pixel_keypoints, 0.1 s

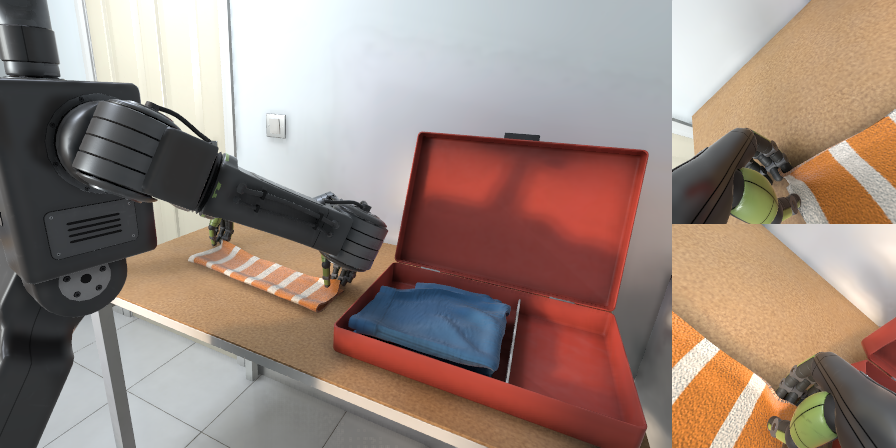R -11 147 1015, -14 98 15, 52 -6 85, 20, tips 15 29 124, 21 64 125, 4 64 125, -13 63 122, -27 65 110. L -371 55 1247, -14 98 15, -52 6 -85, 23, tips 15 -28 124, 21 -66 125, 4 -66 125, -13 -64 122, -28 -65 109. Base. Camera 501, 4 -94 -33

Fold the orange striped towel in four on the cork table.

R501515503491585499500580507t500494500i500506500m500506500r500507500l500507500 L388468502377525498390522505t500504500i500492499m500489500r500493500l500493500 B500500500
